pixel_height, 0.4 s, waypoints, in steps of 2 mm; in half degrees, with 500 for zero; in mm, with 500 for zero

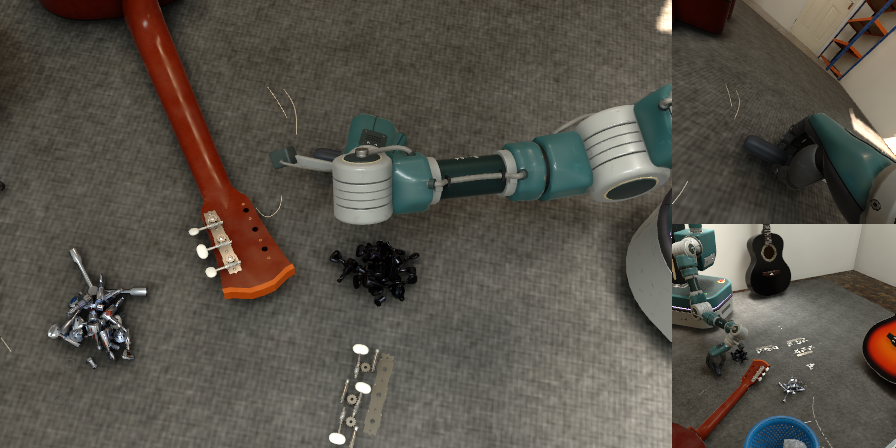R 108 974 613, 1 98 20, 25 -20 95, 20, tips 15 28 124, 21 63 126, 4 63 125, -13 64 121, -28 59 109. Camera 1004, 7 88 46, 100 -8 0

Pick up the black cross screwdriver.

R355161014500500500485t500520494i500488496m500495498r500498499l500501500
